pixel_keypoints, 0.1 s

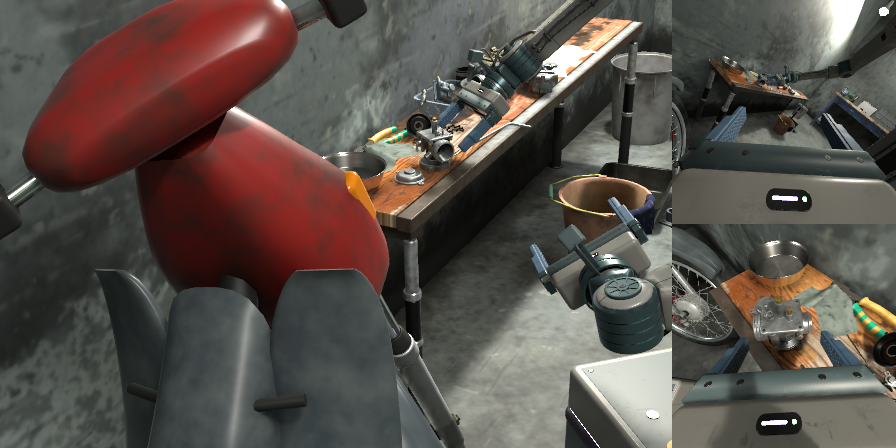R 234 -179 1939, -69 73 0, -40 -38 84, 104. L 318 10 1258, -5 -45 89, 83 -52 -21, 108. Camera 1264, -5 -90 -44

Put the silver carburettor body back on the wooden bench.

R664277496639354496609328496 L765577500
